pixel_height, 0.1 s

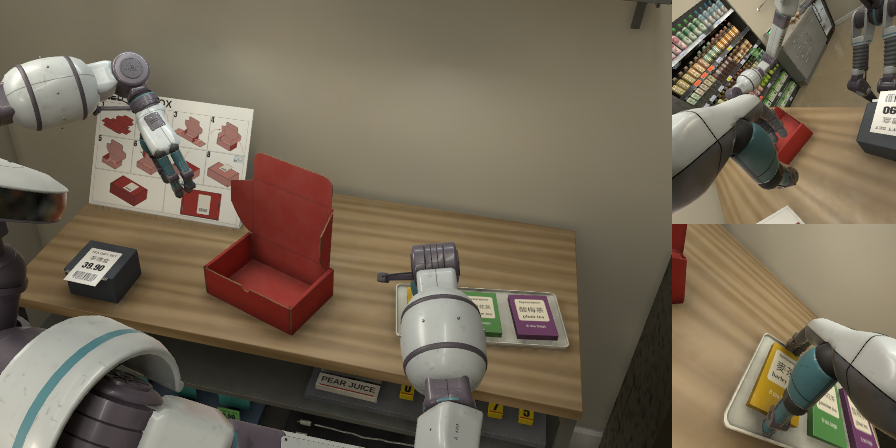R 216 1034 1131, 10 99 4, 13 -5 99, 119, tips 21 -16 151, 30 129 154, 6 127 154. L -348 851 1324, 20 98 -2, -57 13 81, 60, tips 22 -18 153, 30 -98 155, 6 -98 155. Base. Camera 1057, 1 59 81, 100 -2 0

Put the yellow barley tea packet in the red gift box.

R425306019498500501491t500506502i500494502m500499500 L173181206500500500501t500501500i500501500m500500500 B500500500
